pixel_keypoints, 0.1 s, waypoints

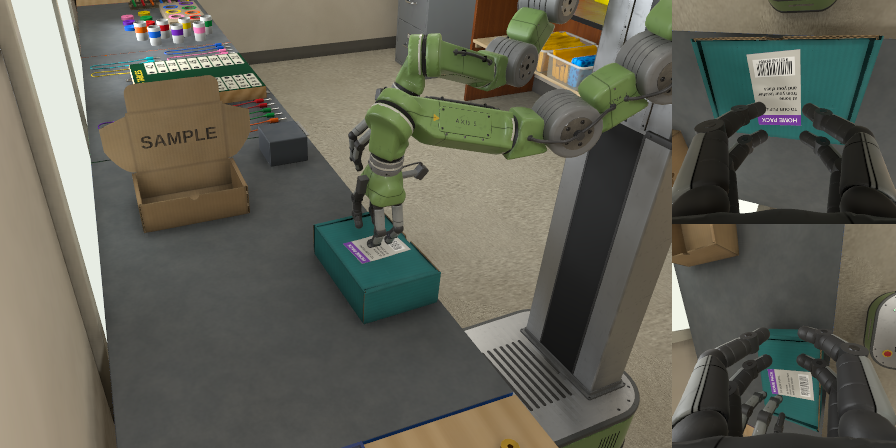R 65 -130 1273, -42 76 50, 85 15 50, 30, tips 18 -23 146, 18 23 147, -18 23 146, -18 -23 147. L 73 11 1156, -9 75 66, 38 64 -67, 40, tips 18 28 147, 18 -28 147, -18 -27 146, -18 28 146. Base. Camera 1534, 0 -84 -55

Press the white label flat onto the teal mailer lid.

R557335501519402499540411502t500501500i500500500m500499500r500500500 L531439537535528524522508523t500500500i500501500m500500500r500500500 B500500500
